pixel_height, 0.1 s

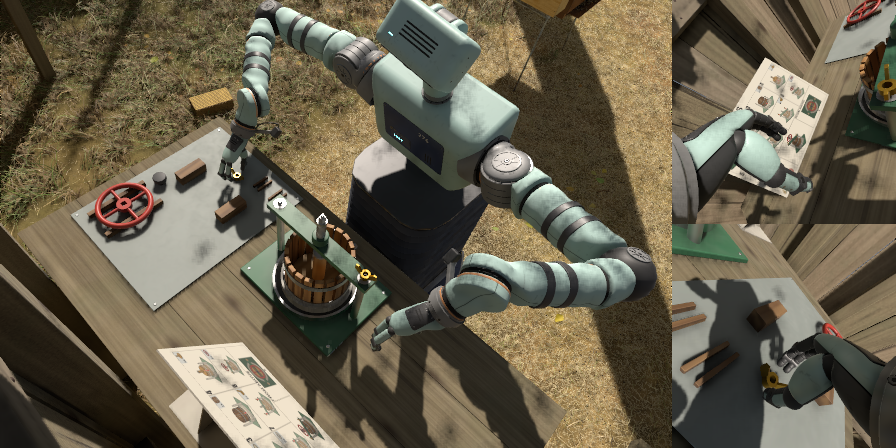R -188 1018 830, 1 100 0, -62 0 -79, 34, tips 13 16 104, 17 62 105, 4 62 105. L 172 783 296, 0 100 0, 95 -1 31, 66, tips 13 0 105, 17 -79 106, 4 -79 105. Base. Camera 1042, 7 83 55, 100 -8 0

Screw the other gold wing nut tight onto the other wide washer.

R236174014500500500499t500500500 L397335259t500500500i500500500m500500500 B500500500
